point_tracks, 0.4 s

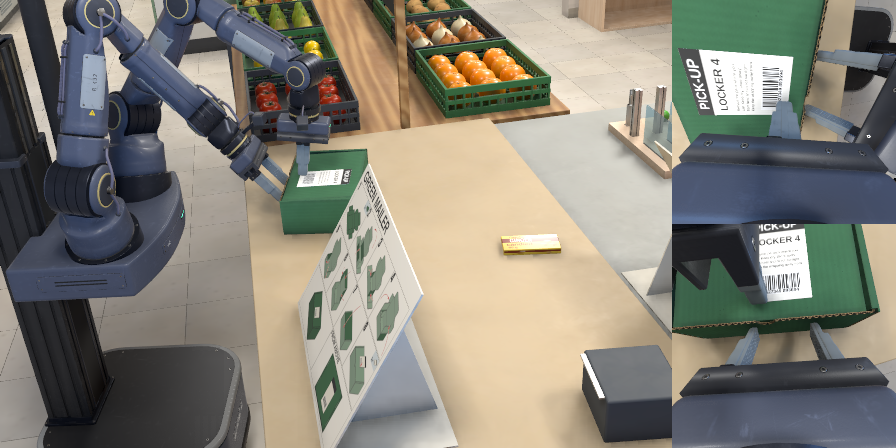R -121 -82 1875, 70 66 28, -10 48 -87, 70. L -73 -122 1878, -4 88 48, -99 -8 7, 0. Base. Camera 859, -9 -88 -47
0: (240.4, 148.6, 1.842)
1: (283.3, 176.9, 1.915)
2: (276.9, 194.8, 1.836)
10: (303.0, 117.2, 1.821)
11: (297.4, 167.6, 1.879)
12: (306.4, 168.3, 1.878)
base: (0.000, 0.000, 0.000)

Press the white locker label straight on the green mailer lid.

0: (224.8, 133.2, 1.797)
1: (269.2, 163.8, 1.864)
2: (262.5, 179.4, 1.794)
10: (296.6, 95.2, 1.824)
11: (281.7, 145.4, 1.884)
12: (308.5, 147.7, 1.880)
